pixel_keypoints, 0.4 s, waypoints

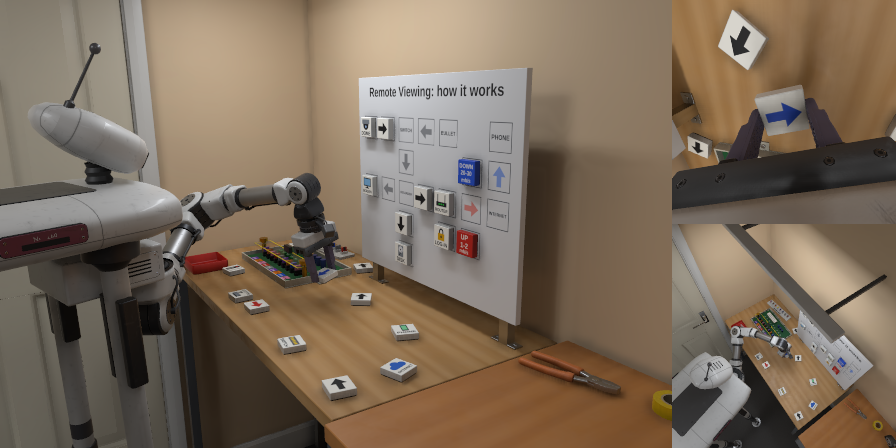R -32 123 1429, 20 92 32, -71 37 -61, 49. Base. Camera 523, -3 -97 -23

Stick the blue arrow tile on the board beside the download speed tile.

R484493454506544464499565458 B500500500
